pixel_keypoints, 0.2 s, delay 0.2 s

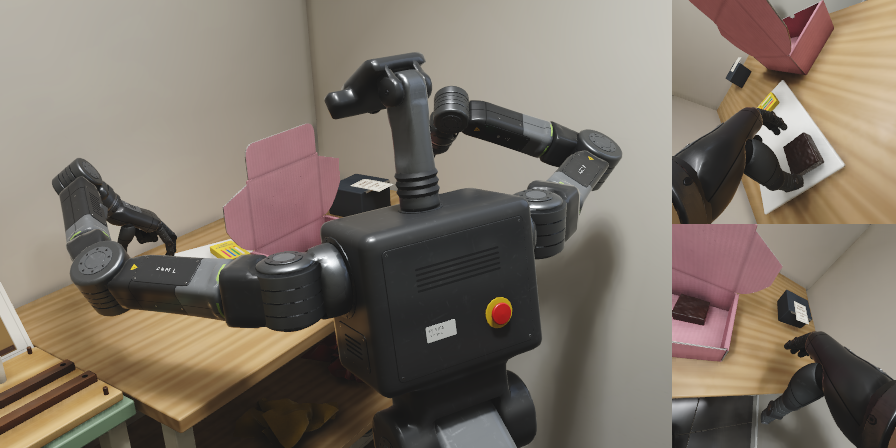R 180 -68 1654, 8 93 36, -42 -30 85, 96, tips 15 -12 123, 21 106 124, 4 106 125, -13 107 122, -28 104 102. L -389 75 1600, 2 88 47, -90 22 -37, 76, tips 15 -1 124, 24 -92 126, 6 -92 126, -10 -40 66, -21 -39 60. Base. Camera 701, -8 -93 -37

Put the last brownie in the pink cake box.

R581370500 L307503509294586510336570508t500495500i500503500m500505500r500500500l500500500 B500500500
